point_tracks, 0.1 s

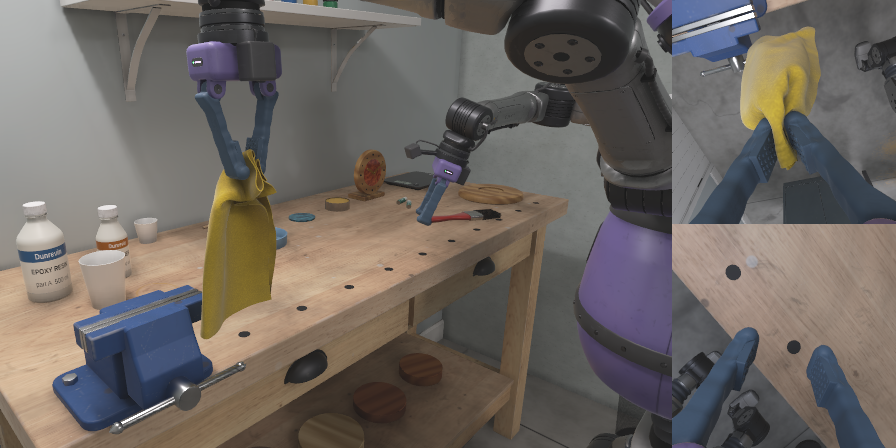R 187 -23 1044, -35 88 33, 12 -31 94, 42. L -97 -62 530, 4 96 26, 69 -21 69, 4. Camera 1273, 0 -95 -30
0: (448.6, 159.6, 1.005)
1: (425.0, 216.4, 1.015)
2: (423.5, 208.0, 1.074)
10: (233.6, 45.5, 0.499)
11: (253.0, 163.0, 0.538)
12: (234.8, 166.0, 0.522)

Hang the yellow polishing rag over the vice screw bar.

0: (448.5, 159.7, 1.005)
1: (424.8, 216.4, 1.015)
2: (423.3, 208.1, 1.074)
10: (230.6, 64.8, 0.503)
11: (248.9, 180.1, 0.542)
12: (233.4, 183.1, 0.528)
